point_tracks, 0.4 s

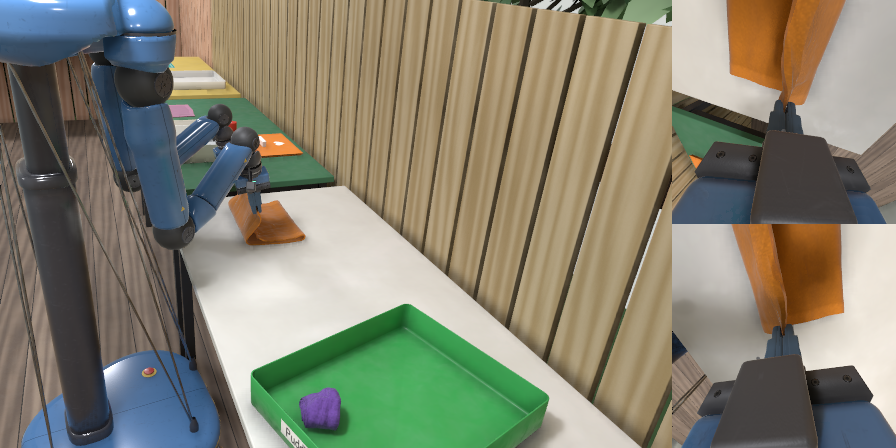R -235 -48 1605, 4 79 61, 94 -23 24, 5. L -325 -145 1797, 14 83 53, -90 34 -29, 5. Base. Camera 1557, 7 -90 -43
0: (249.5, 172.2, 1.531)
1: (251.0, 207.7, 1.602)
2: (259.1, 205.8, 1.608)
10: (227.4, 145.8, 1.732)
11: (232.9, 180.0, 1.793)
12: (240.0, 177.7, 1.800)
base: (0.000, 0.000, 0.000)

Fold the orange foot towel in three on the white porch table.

0: (275.6, 175.9, 1.578)
1: (274.5, 212.4, 1.637)
2: (281.1, 211.2, 1.643)
10: (251.8, 150.5, 1.771)
11: (254.0, 184.5, 1.827)
12: (259.7, 183.2, 1.834)
